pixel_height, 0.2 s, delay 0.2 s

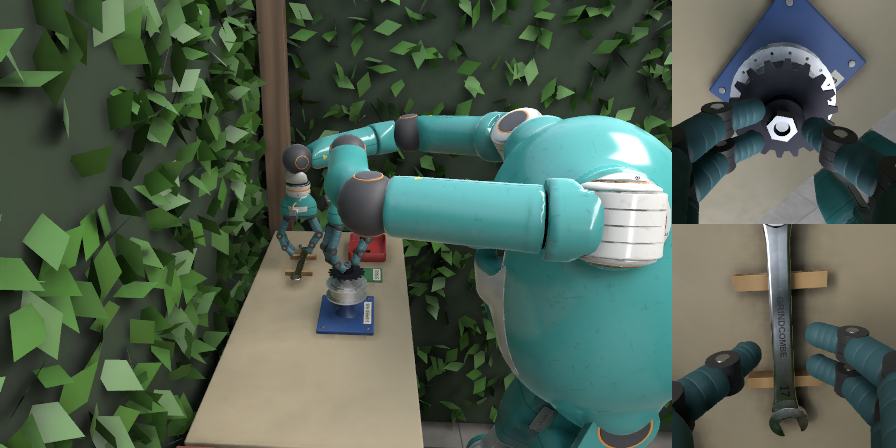R -97 595 1268, 0 100 -1, -100 0 7, 28, tips 0 -23 145, 12 22 147, -12 22 147. L 20 517 1035, 0 100 -2, 83 2 56, 23, tips 0 20 145, 12 -20 146, -12 -20 146. Base. Camera 652, 0 39 92, 100 1 0

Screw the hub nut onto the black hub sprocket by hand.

R299247057500500500501t500499500i500500500m500500500 L346260135500393501499t500500500i500500500m500500500 B500500500
